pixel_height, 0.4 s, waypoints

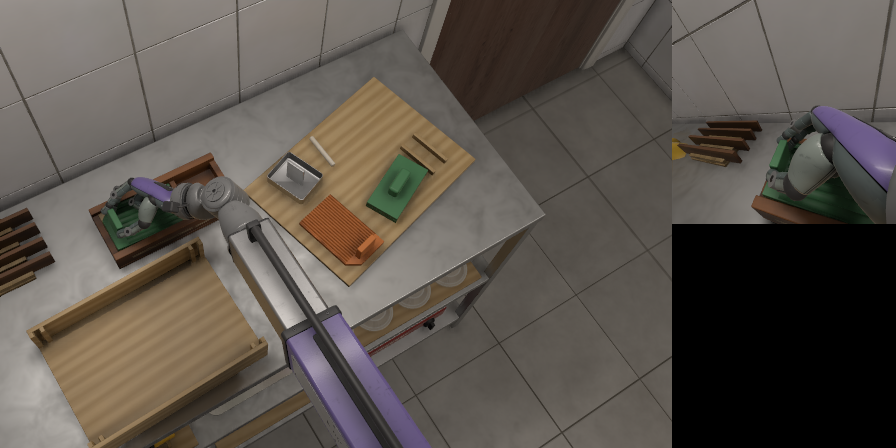R -280 1333 611, -68 59 -43, -53 1 85, 38, tips 15 20 122, 23 72 123, 6 73 123, -8 29 64, -17 31 56. Base. Camera 1411, 9 90 42, 100 -9 0

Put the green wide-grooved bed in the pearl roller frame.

R116222067501501499485t503534488i498482496m500483494r500500499l500500501 B500500500
